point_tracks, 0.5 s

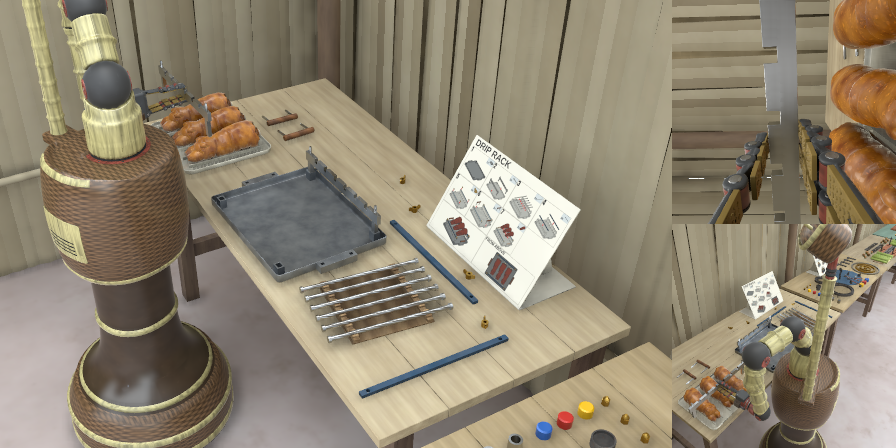R -508 -425 2783, 86 -31 41, 2 82 58, 29. Base. Camera 1462, 0 -81 -58
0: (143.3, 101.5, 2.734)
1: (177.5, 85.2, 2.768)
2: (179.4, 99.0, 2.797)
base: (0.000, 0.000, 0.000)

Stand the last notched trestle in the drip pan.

0: (143.3, 101.5, 2.732)
1: (177.7, 86.5, 2.769)
2: (179.2, 97.3, 2.791)
base: (-0.022, -0.047, 0.000)
